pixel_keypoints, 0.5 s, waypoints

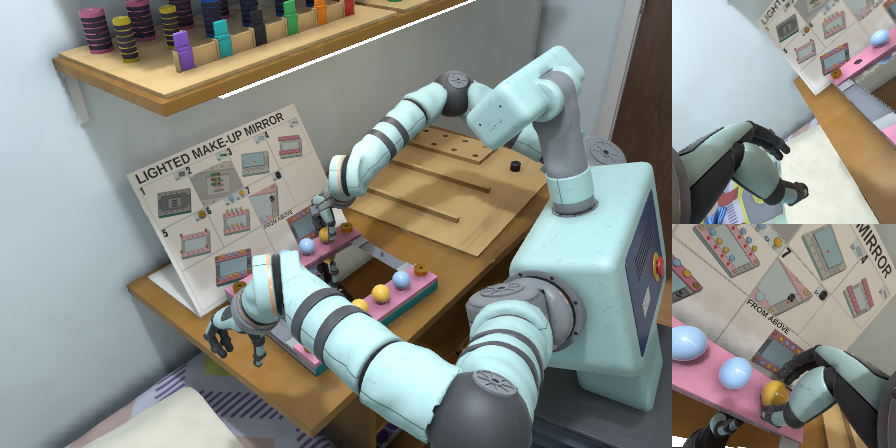R -23 15 1216, 5 83 56, -46 -48 75, 39, tips 12 14 104, 18 65 106, 3 66 105. L -138 190 836, 5 83 56, 88 22 -41, 42, tips 12 -12 104, 18 -66 105, 3 -67 105. Base. Camera 754, -5 -83 -56

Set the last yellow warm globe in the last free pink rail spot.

R484429494495513492481491496t500497500i500502500m500501500 L393598501422701501390682499t500499500i500500500m500500500 B500500500
